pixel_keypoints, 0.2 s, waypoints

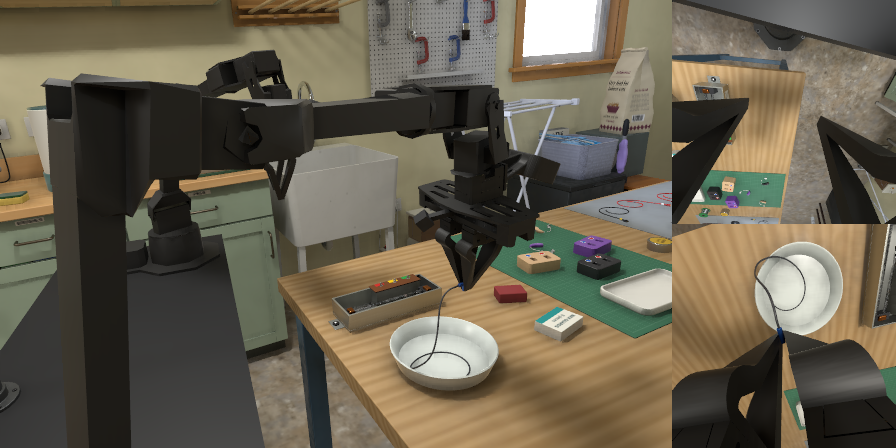R 158 66 534, 11 91 40, -42 -32 85, 3. L -98 -63 780, 10 93 34, -25 -31 92, 66. Camera 382, -7 -94 -33

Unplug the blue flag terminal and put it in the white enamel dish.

R637487541640627537629617529 L433340500440436500447454500
